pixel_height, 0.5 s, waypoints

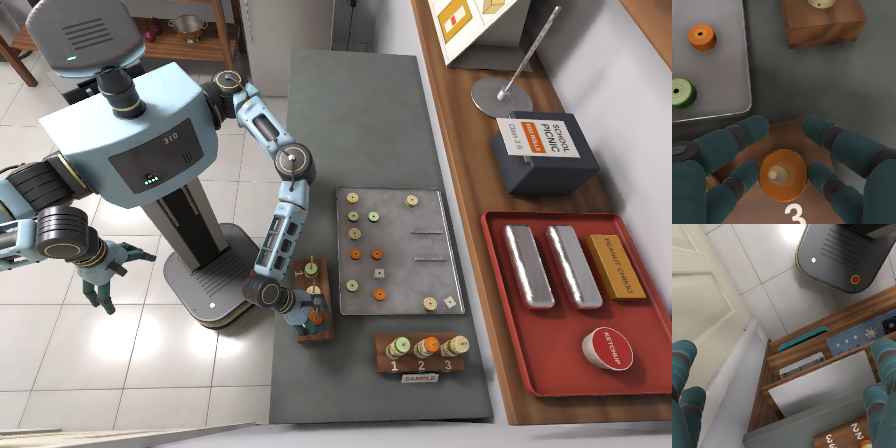R -400 754 261, 0 100 0, 41 0 91, 112, tips 19 -66 131, 19 66 131, -19 66 131, -19 -66 131. L 36 935 229, 64 77 -8, -12 0 -99, 21, tips 19 19 130, 19 -18 130, -19 -25 131, -19 24 131. Base. Camera 1027, 7 87 48, 100 -8 0

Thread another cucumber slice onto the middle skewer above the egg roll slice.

R123278273500500500500i500500500m500500500r500500500 L319317092500500500541t500519501i500479501m500486500r500515500 B500500500
